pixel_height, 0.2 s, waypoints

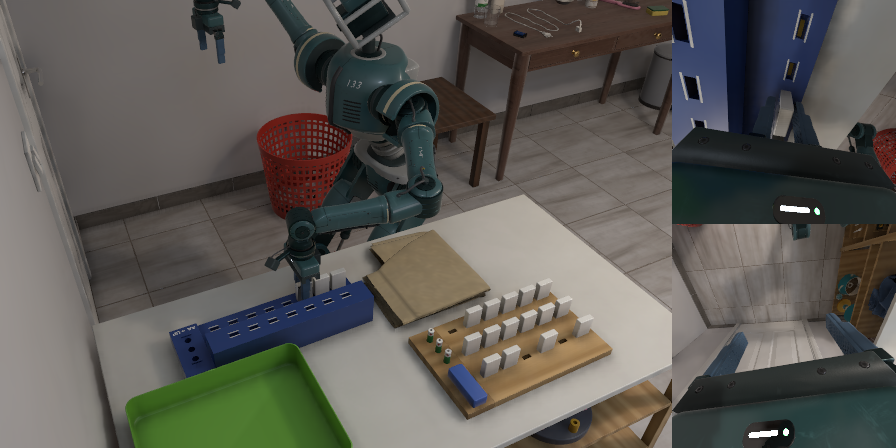R -360 725 1766, 0 100 0, 57 0 -82, 110. L -80 1082 1137, -1 100 0, -45 -1 89, 25. Base. Camera 1141, 0 61 79, 100 0 0

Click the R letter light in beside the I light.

R211051417 L301288060500500500500 B500500500
